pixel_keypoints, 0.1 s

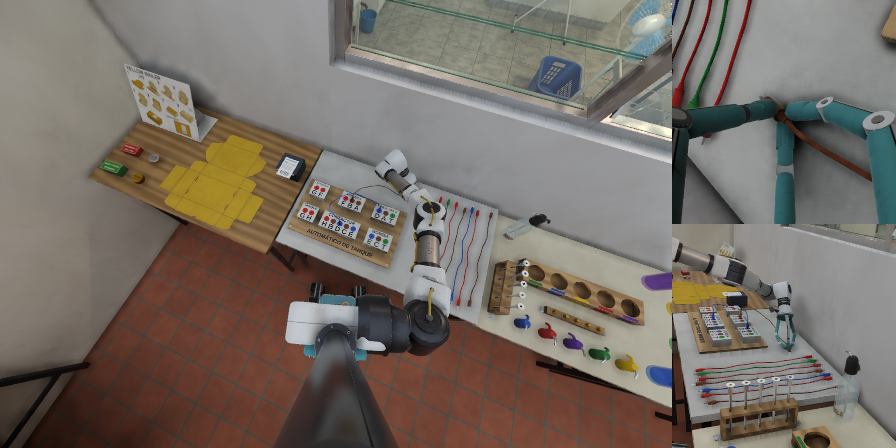R 436 -113 1210, 57 61 55, -61 -13 78, 7, tips 0 -13 200, 6 4 199, -7 5 200. Base. Camera 1107, 0 -36 -93

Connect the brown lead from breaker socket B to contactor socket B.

R573442500583466505581466495t500506498i498497499m502495499 B500500500
